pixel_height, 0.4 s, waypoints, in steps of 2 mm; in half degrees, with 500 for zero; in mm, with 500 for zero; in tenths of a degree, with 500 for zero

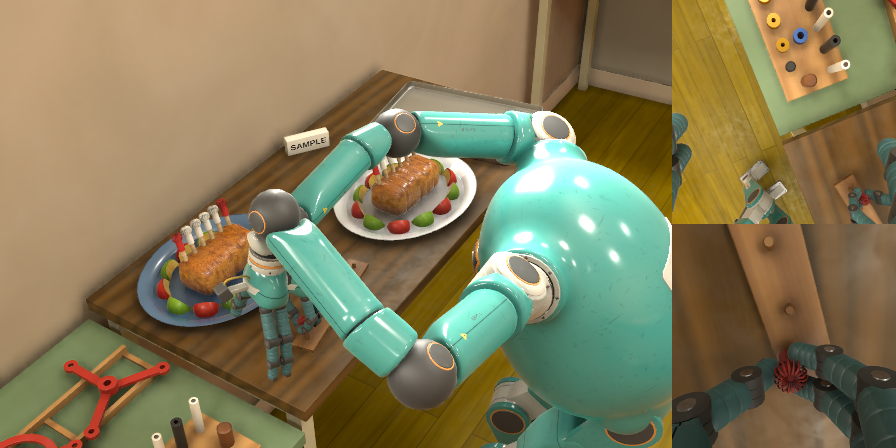R -134 1157 1210, 0 100 0, 78 0 -63, 3, tips 0 -10 145, 12 11 146, -12 9 146. L -178 958 969, -21 98 -5, -51 -7 86, 126, tips 0 75 145, 12 -74 147, -12 -74 147. Base. Camera 2048, -4 61 79, 100 6 0

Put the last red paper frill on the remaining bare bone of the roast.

R303291473500500500497t500504499i500496499m500498499 L257337545
